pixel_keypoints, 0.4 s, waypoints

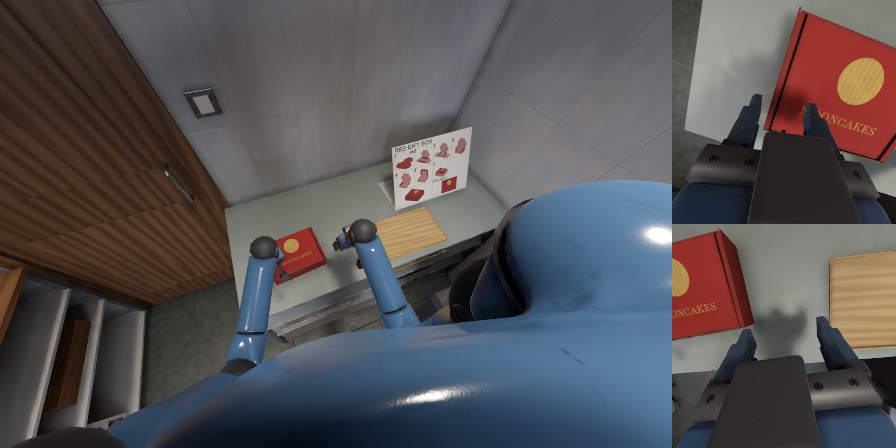R 39 69 840, -16 21 96, 91 -35 23, 80. L -242 151 848, -16 36 92, 84 -44 32, 55. Base. Camera 896, 0 -54 -84

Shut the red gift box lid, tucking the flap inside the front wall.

R517519498497533499521519499 L413573405433566425405585419 B500500500
